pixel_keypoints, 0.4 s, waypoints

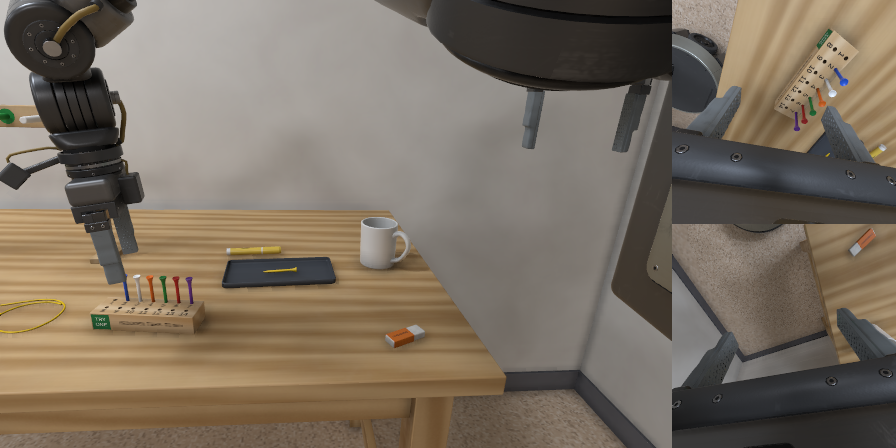R 325 -112 528, -3 95 32, -100 -5 6, 110. L -294 47 537, 8 93 35, -31 -31 90, 90. Camera 362, 3 -95 -32

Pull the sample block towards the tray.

R758231500 L282434610321528592284573600
